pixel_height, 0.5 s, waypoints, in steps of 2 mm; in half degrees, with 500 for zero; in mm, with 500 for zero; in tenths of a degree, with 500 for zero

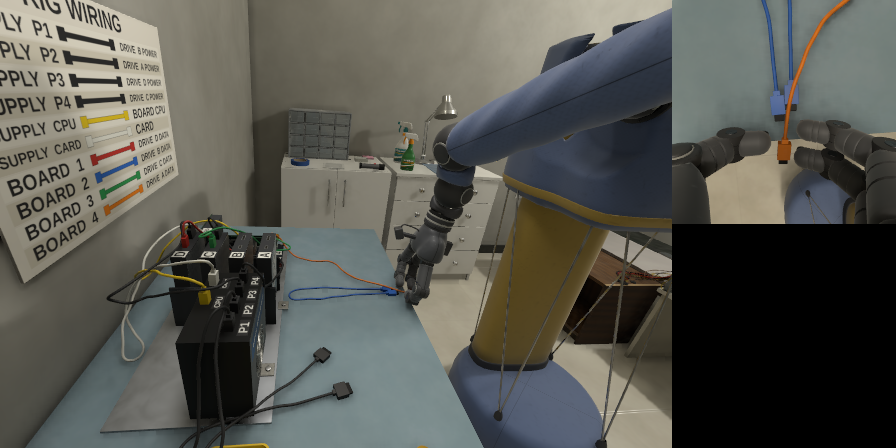R 197 429 585, -22 97 -4, 4 6 100, 23, tips 0 -24 158, 15 21 160, -15 21 160. Base. Camera 1231, 3 41 91, 100 -7 0

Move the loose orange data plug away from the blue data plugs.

R405293400500500500502t500500501i500501501m500502501 B500500500
